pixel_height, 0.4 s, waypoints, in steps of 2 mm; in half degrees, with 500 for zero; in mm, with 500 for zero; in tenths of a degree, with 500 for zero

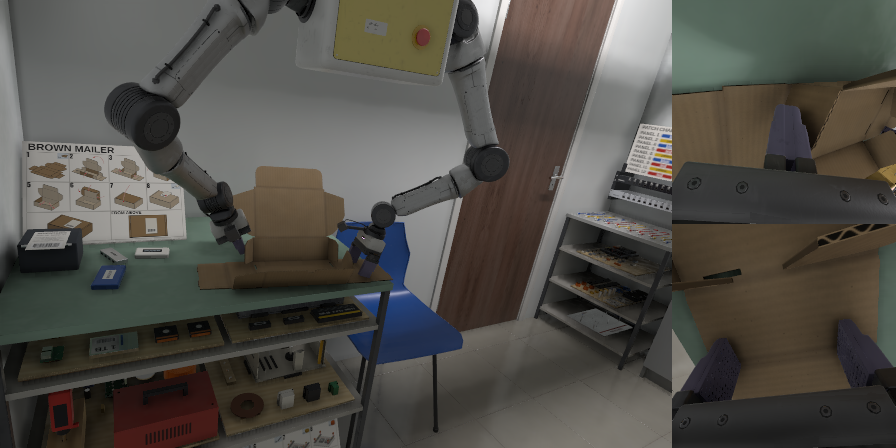R 133 492 1127, -29 95 -10, -33 0 94, 94. L -214 454 1067, 37 88 30, 85 -45 26, 0. Base. Camera 1332, 4 31 95, 99 -13 0

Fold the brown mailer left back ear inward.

R357267414500500500501 L260250437494496532500 B500500500
